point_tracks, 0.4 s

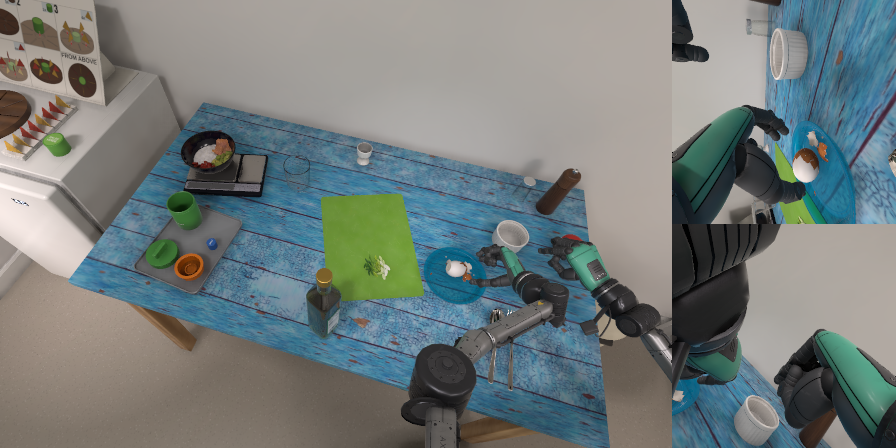R 501 67 896, -35 -19 92, -28 -91 -30, 0, tips 21 44 80, 17 48 125, 6 44 74, -10 40 66, -22 38 60. L 370 115 961, -65 12 75, -44 75 -50, 66, tips 15 -6 125, 24 -87 125, 6 -87 125, -10 -40 66, -21 -39 60. Base. Camera 923, 3 -55 -84
0: (591.6, 265.7, 0.785)
1: (543.3, 254.5, 0.899)
2: (542.4, 247.1, 0.893)
3: (0.021, 0.044, 0.080)
4: (0.017, 0.048, 0.125)
5: (0.006, 0.044, 0.074)
6: (-0.010, 0.040, 0.066)
7: (-0.022, 0.038, 0.060)
10: (526.2, 266.0, 0.872)
11: (473.8, 281.1, 0.940)
12: (482.0, 254.4, 0.983)
13: (0.015, -0.006, 0.125)
14: (0.024, -0.087, 0.125)
15: (0.006, -0.087, 0.125)
16: (-0.010, -0.040, 0.066)
17: (-0.021, -0.039, 0.060)
base: (0.000, 0.000, 0.000)

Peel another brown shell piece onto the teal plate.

0: (591.8, 265.7, 0.786)
1: (543.4, 254.5, 0.899)
2: (542.5, 247.1, 0.893)
3: (0.022, 0.045, 0.081)
5: (0.006, 0.043, 0.075)
6: (-0.010, 0.041, 0.066)
10: (516.3, 266.0, 0.887)
11: (465.5, 280.8, 0.955)
12: (473.9, 254.5, 0.999)
